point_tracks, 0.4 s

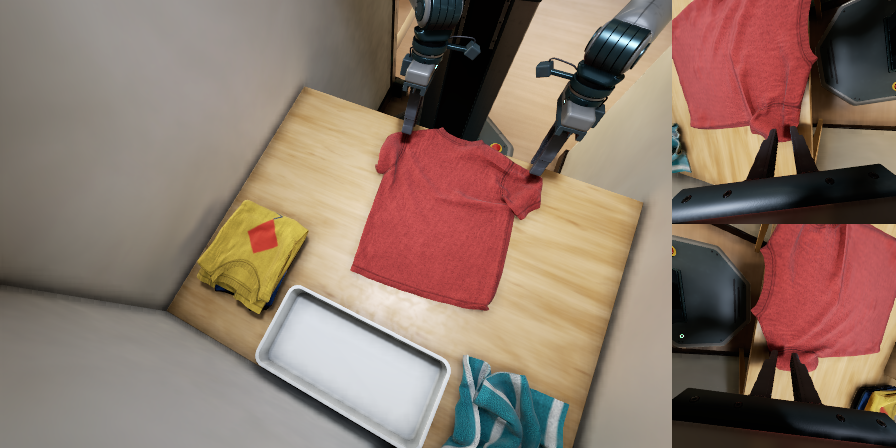R 178 -241 861, -5 62 79, -40 71 -58, 24. L 448 -131 787, -5 61 79, 40 -71 58, 24. Camera 812, -12 -32 -94
0: (420.2, 77.1, 0.766)
1: (411.0, 118.7, 0.873)
2: (405.9, 128.6, 0.848)
10: (567.6, 117.9, 0.693)
11: (537.7, 157.8, 0.800)
12: (536.3, 169.9, 0.775)

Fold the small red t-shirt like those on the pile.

0: (420.5, 70.2, 0.742)
1: (413.3, 109.9, 0.854)
2: (407.8, 121.5, 0.832)
10: (573.7, 111.7, 0.668)
11: (543.6, 149.1, 0.780)
12: (541.2, 162.8, 0.759)
